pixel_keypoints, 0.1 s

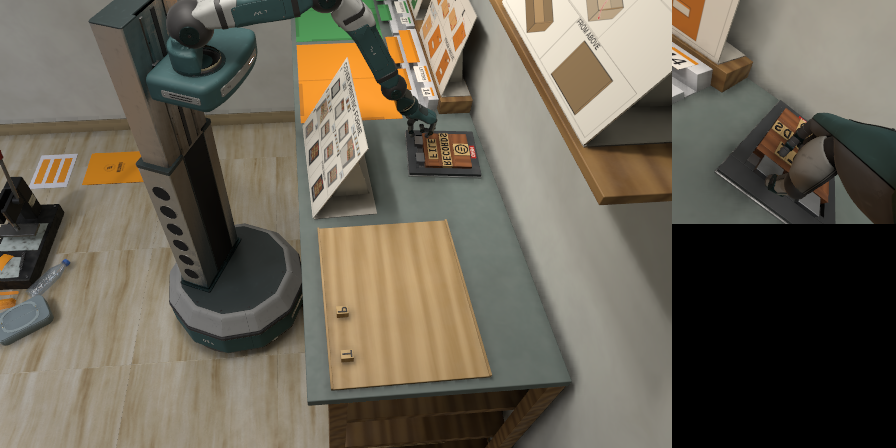R 275 -294 1686, -4 54 84, 100 5 1, 19, tips 14 23 124, 15 70 125, 6 44 71. Base. Camera 1172, 0 -63 -77

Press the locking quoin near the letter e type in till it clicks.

R589326501577365501586365501t501505500i500496500m500500503 B500500500
